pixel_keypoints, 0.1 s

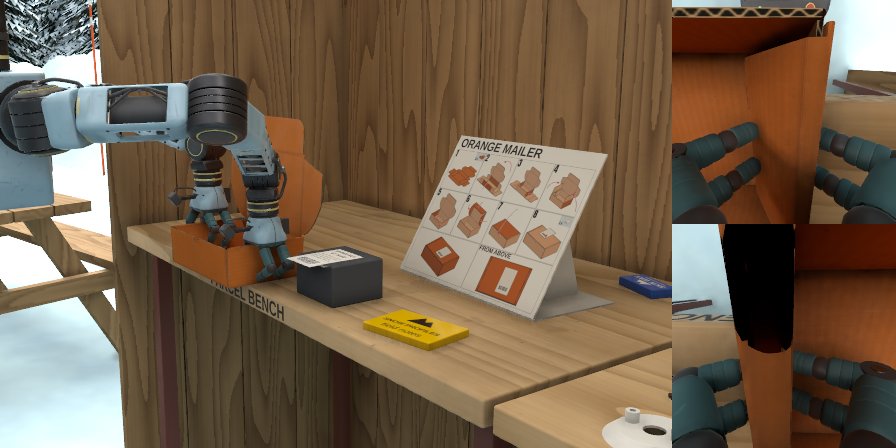R -134 115 1576, 3 98 18, -57 -13 81, 3, tips 19 -10 107, 19 9 107, -19 9 107, -19 -10 108. L -269 49 1756, 2 98 19, -57 -14 81, 37, tips 19 25 111, 19 -28 116, -19 -28 116, -19 24 111. Base. Camera 1289, 0 -98 -20

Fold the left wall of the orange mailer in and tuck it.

R427503501432595502428592499t500512490i500483483m500484483r500519482 L373452502370531500380537504t500498499i500507495m500508495r500495497 B500500500
